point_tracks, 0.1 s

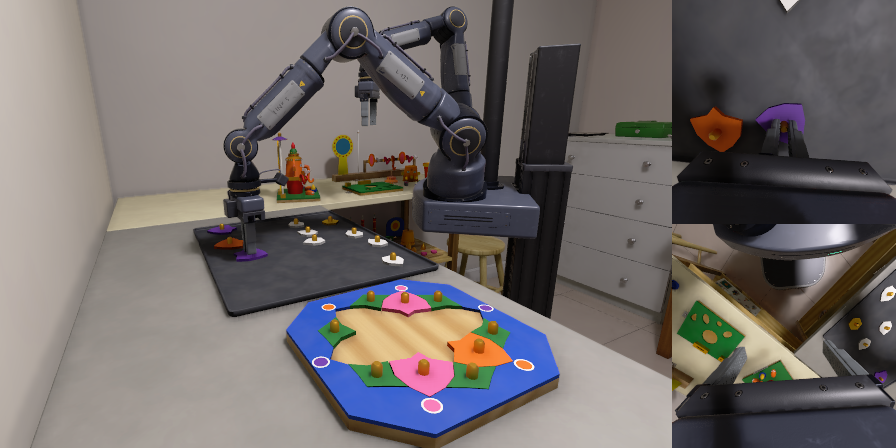R 109 -334 1258, 2 96 27, -30 27 -92, 110. L -192 52 858, 2 96 27, 48 23 -85, 11. Base. Camera 304, -2 -96 -27
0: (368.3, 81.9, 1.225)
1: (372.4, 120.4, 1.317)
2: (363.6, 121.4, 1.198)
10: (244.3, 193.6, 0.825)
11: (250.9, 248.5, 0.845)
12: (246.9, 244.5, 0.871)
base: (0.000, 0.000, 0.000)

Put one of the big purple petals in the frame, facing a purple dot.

0: (368.3, 81.9, 1.225)
1: (372.3, 120.5, 1.317)
2: (363.6, 121.4, 1.198)
10: (244.1, 189.0, 0.822)
11: (250.0, 243.5, 0.847)
12: (247.3, 241.0, 0.864)
